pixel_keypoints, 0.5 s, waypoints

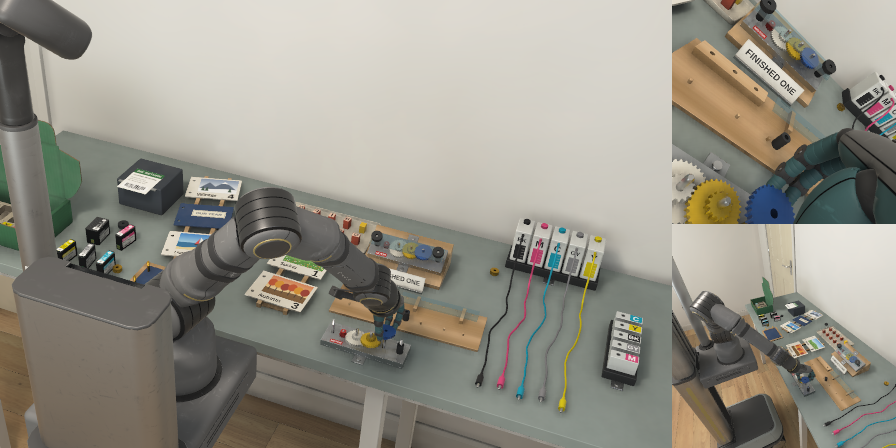R 98 208 1670, -7 82 56, 55 -44 71, 28, tips 13 18 104, 21 59 105, 5 59 106. Base. Camera 1166, 7 -82 -56

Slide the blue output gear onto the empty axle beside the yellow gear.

R554590503543668506553654500t501511498i498494499m501494498 B500500500
